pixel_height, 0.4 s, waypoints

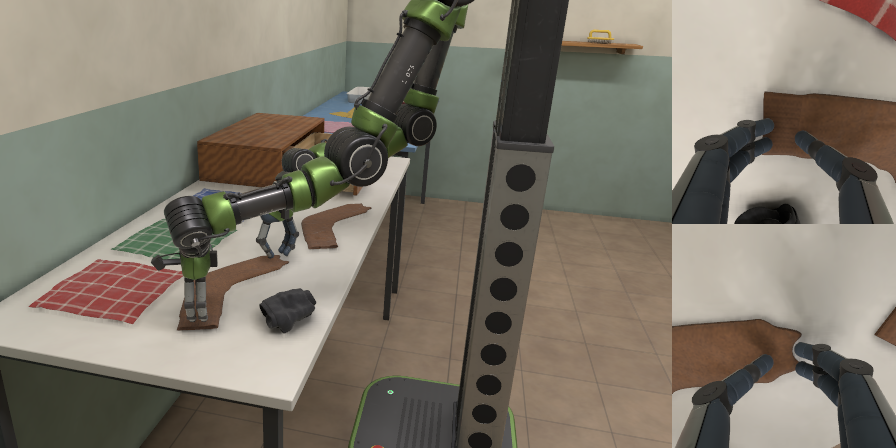R -134 610 1337, 0 100 0, 77 0 64, 23, tips 0 -20 146, 12 20 147, -12 19 146. L -267 610 1028, 0 100 0, -11 0 99, 23, tips 0 21 145, 12 -19 146, -12 -20 146. Base. Camera 642, 1 37 93, 100 -3 0

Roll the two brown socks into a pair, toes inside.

R276255016500500500499t500500500i500499499m500500500 L198315017500500500501t500500500i500500500m500501500 B500500500
